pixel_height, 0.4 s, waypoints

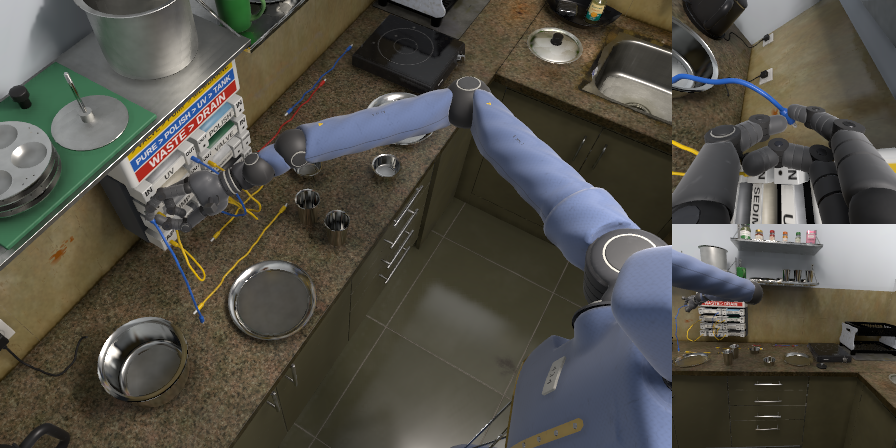R -413 1110 758, -91 30 -29, -40 -85 34, 0, tips 0 -7 170, 15 13 176, -15 -26 119. Base. Camera 1502, 0 83 55, 100 0 0

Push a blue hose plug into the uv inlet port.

R174208342501469499500t500520486i500477490m500500501 B500500500
